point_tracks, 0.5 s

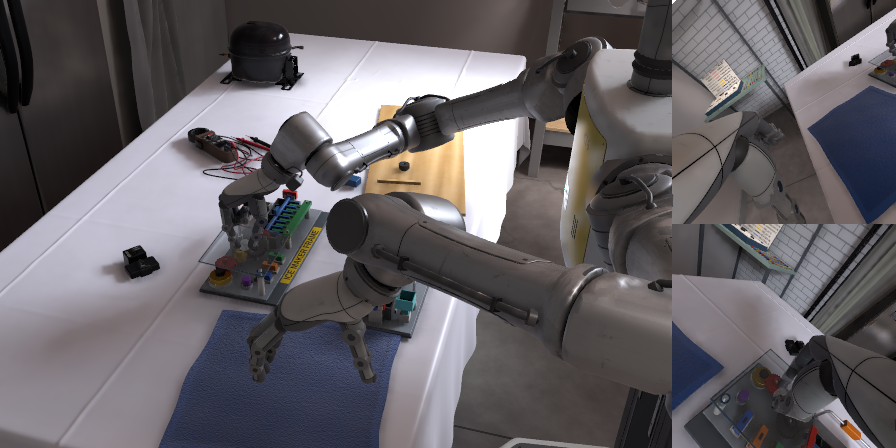R -172 32 1411, -3 87 49, -100 -5 3, 4, tips 16 35 135, 17 61 136, 7 48 67, -11 47 60. L -22 163 889, 1 84 54, 99 8 -13, 104, tips 9 10 133, 25 -112 135, 6 -113 135, -11 -113 131. Base. Camera 875, -1 -84 -54
0: (240.1, 182.3, 1.352)
1: (248.6, 240.5, 1.411)
2: (236.0, 239.9, 1.412)
3: (0.016, 0.035, 0.135)
4: (0.017, 0.061, 0.136)
5: (0.007, 0.048, 0.067)
6: (-0.011, 0.047, 0.060)
10: (313.5, 280.7, 0.824)
11: (368.5, 367.8, 0.881)
12: (264.4, 357.3, 0.897)
13: (0.009, 0.010, 0.133)
14: (0.025, -0.112, 0.135)
15: (0.006, -0.113, 0.135)
16: (-0.011, -0.113, 0.131)
base: (0.000, 0.000, 0.000)

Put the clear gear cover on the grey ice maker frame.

0: (240.4, 188.3, 1.359)
1: (247.9, 245.9, 1.417)
2: (237.2, 245.3, 1.418)
3: (0.009, 0.060, 0.124)
4: (0.021, 0.037, 0.124)
5: (0.007, 0.048, 0.068)
6: (-0.011, 0.046, 0.061)
10: (313.3, 280.8, 0.824)
11: (368.4, 367.9, 0.881)
12: (264.3, 357.4, 0.897)
